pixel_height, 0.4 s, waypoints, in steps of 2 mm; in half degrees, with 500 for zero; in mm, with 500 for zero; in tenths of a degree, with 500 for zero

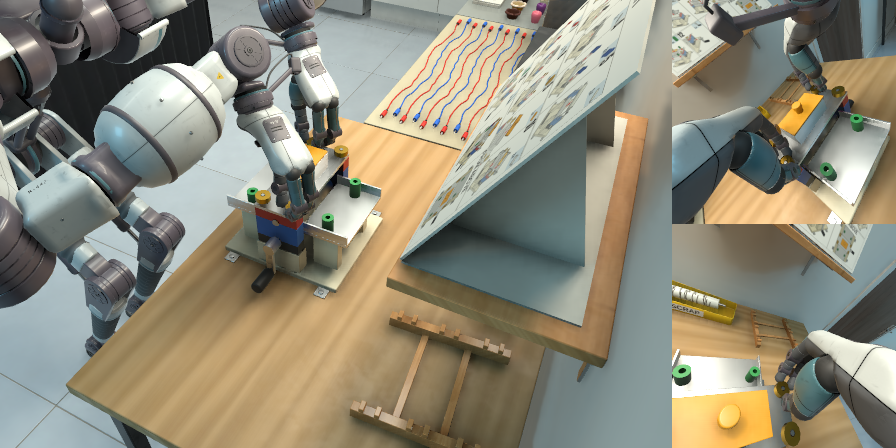R -70 631 730, 1 100 0, 52 0 -86, 12, tips 10 44 151, 34 77 155, 9 75 154. L -37 633 929, 0 100 1, -59 -1 81, 11, tips 35 -43 152, 34 -80 155, 7 -68 152. Base. Camera 1607, 1 68 73, 100 -1 0

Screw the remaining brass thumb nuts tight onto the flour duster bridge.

R290190500500500500502t502498501i500501500m500501500 L311137487500486500504t499502500i499498500m499498500 B500500500
